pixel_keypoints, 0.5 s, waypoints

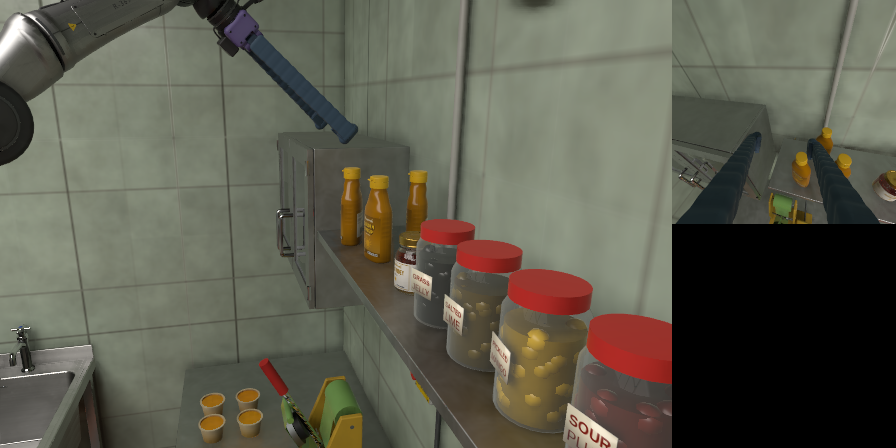R -7 -226 1082, 64 54 55, 39 38 -84, 119. Camera 1945, 0 -97 -25

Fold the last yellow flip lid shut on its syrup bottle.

R434247465458295495492317435
